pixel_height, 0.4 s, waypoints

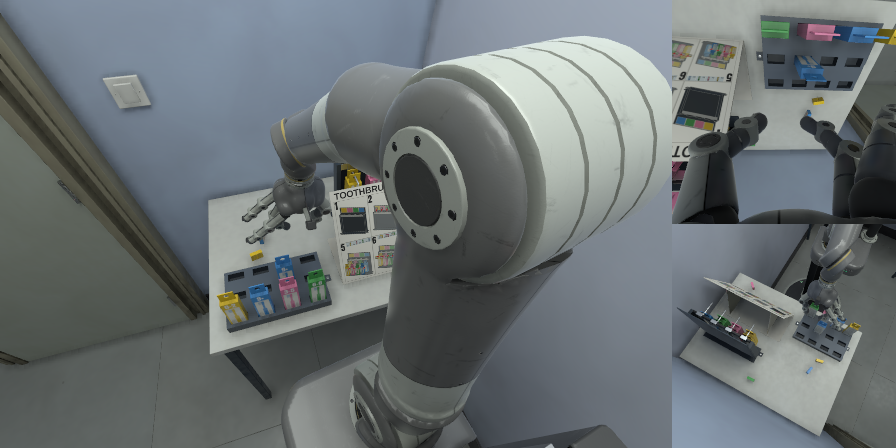R -94 553 490, -11 97 19, -96 -5 -28, 45, tips 0 -35 176, 30 122 159, 0 33 178, -30 124 157. Base. Head -23 49. Camera 819, 0 75 66, 100 0 0

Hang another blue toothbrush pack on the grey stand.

R278244227499500498501t500500500i500503497m500500500r500500500 B500500500 E501500
